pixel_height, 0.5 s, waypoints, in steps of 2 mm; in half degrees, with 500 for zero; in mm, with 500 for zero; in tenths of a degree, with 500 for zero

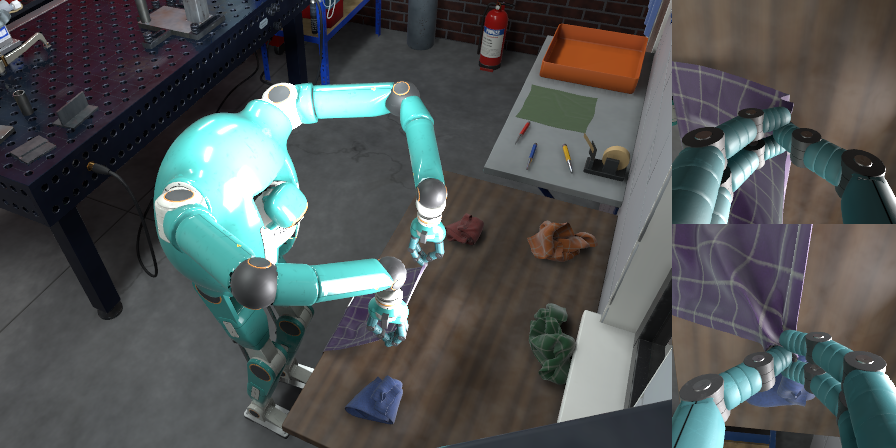R 72 1165 796, 0 100 0, 97 0 -26, 0, tips 0 -3 142, 12 5 146, -12 4 145. L 189 1166 1045, 0 100 0, 90 0 -43, 0, tips 0 1 142, 12 -4 144, -12 -4 146. Base. Camera 2078, -3 70 71, 100 4 0

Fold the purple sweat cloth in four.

R396347443500500500500t500517490i500484492m500487492 L434267443500500500500t500485491i500513494m500516491 B500500500
